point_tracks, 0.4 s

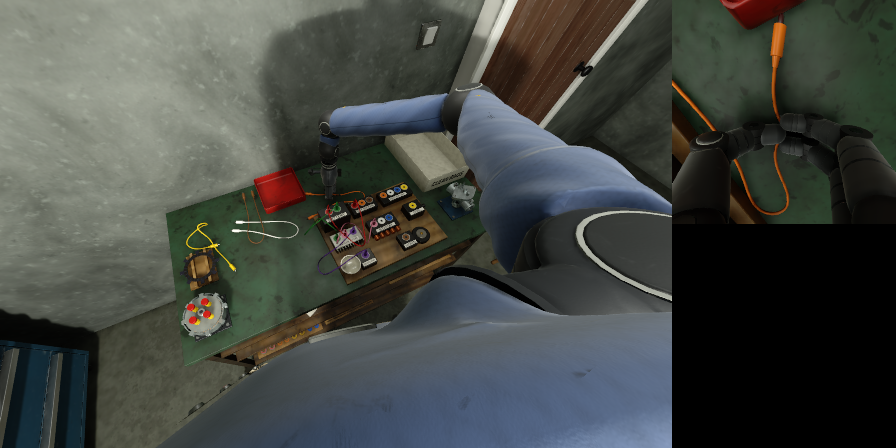R -28 -140 1169, 0 52 85, 4 -85 52, 0, tips 0 -9 158, 15 5 159, -15 5 159. Base. Head -24 58. Camera 1743, 0 -53 -85
0: (328.4, 174.2, 1.067)
1: (328.8, 194.0, 1.164)
2: (329.0, 190.5, 1.174)
3: (0.000, -0.009, 0.158)
4: (0.015, 0.005, 0.159)
5: (-0.015, 0.005, 0.159)
base: (0.000, 0.000, 0.000)
head: (-0.411, 1.012)

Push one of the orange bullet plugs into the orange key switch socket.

0: (328.5, 172.9, 1.059)
1: (328.9, 192.9, 1.156)
2: (329.1, 189.4, 1.167)
3: (0.000, 0.002, 0.151)
4: (0.015, -0.005, 0.154)
5: (-0.015, -0.004, 0.154)
